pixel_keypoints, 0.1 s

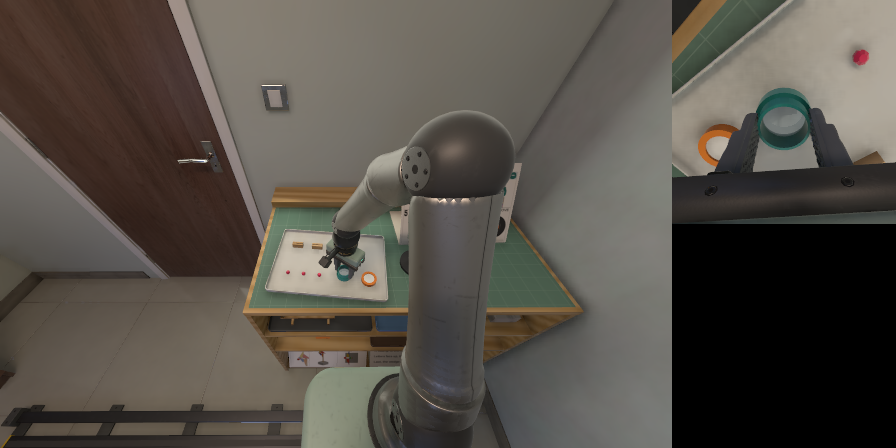R 28 153 737, 0 69 72, -81 -42 40, 42. Camera 689, 0 -69 -72

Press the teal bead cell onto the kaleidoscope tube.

R511518452517561459503550455
